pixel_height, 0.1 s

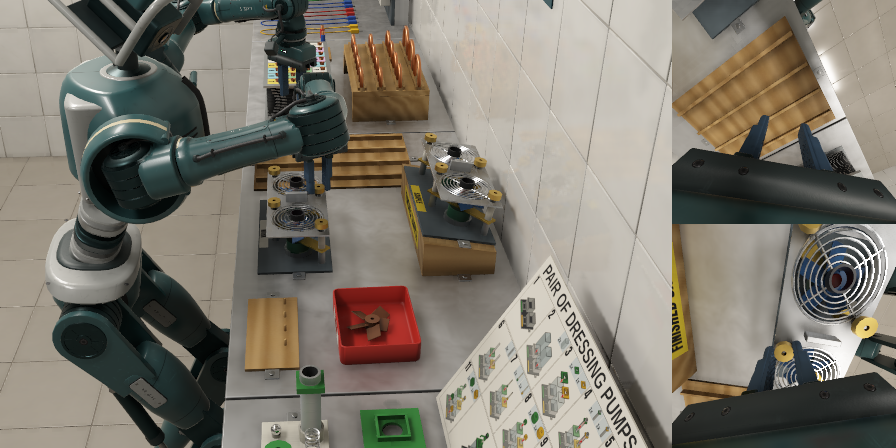R -36 841 1585, 1 100 -2, -89 0 -45, 25. L -100 766 1896, -1 100 0, -75 -1 67, 42. Base. Camera 942, 0 51 86, 100 0 0

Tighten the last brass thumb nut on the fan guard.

R317185100500496500515 L292092176 B500500500
